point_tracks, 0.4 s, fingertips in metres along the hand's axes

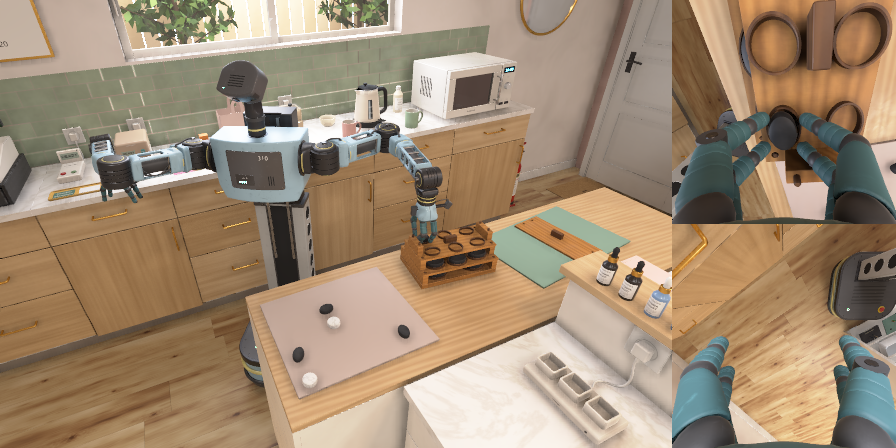R -846 -107 1587, 4 84 54, 99 6 -16, 112, tips 19 -66 131, 19 66 131, -19 66 131, -19 -66 131. L 297 41 1376, 3 84 54, 20 52 -83, 30, tips 18 24 131, 19 -23 131, -19 -23 131, -19 23 131. Base. Camera 916, -4 -84 -54
0: (110.7, 168.2, 1.522)
1: (106.2, 195.2, 1.597)
2: (136.2, 196.7, 1.576)
3 thumb: (0.019, -0.066, 0.131)
4 index: (0.019, 0.066, 0.131)
5 middle: (-0.019, 0.066, 0.131)
6 ring: (-0.019, -0.066, 0.131)
10: (424.8, 204.7, 1.311)
11: (424.6, 239.1, 1.355)
12: (419.0, 231.1, 1.396)
13 thumb: (0.018, 0.024, 0.131)
14 index: (0.019, -0.023, 0.131)
15 middle: (-0.019, -0.023, 0.131)
16 ring: (-0.019, 0.023, 0.131)
base: (0.000, 0.000, 0.000)

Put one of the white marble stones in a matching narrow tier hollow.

0: (110.7, 168.2, 1.522)
1: (106.3, 195.2, 1.597)
2: (136.2, 196.7, 1.576)
10: (425.4, 198.3, 1.296)
11: (425.0, 233.1, 1.341)
12: (419.6, 225.4, 1.381)
13 thumb: (0.018, 0.022, 0.131)
14 index: (0.019, -0.022, 0.131)
15 middle: (-0.019, -0.023, 0.130)
